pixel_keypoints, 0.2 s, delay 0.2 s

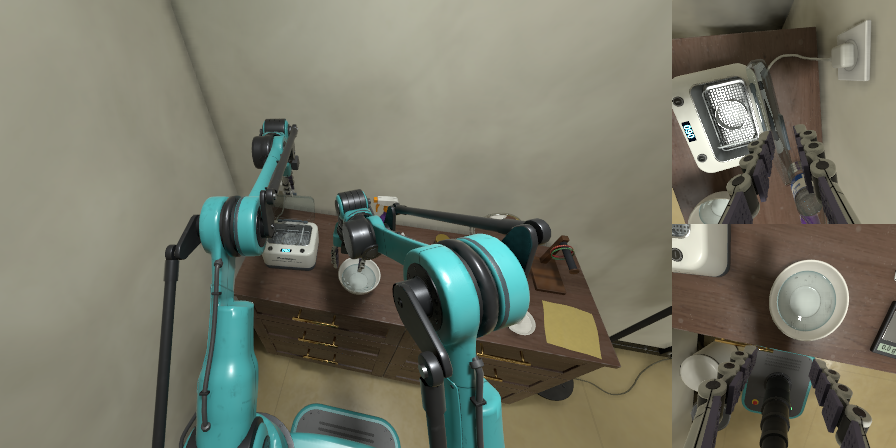R 37 121 881, 0 65 76, 98 15 -13, 60. L -163 -125 1032, 1 53 85, 9 -85 53, 24. Camera 968, 0 -65 -76

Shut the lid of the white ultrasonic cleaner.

R512522500 L444432471452454478450470481
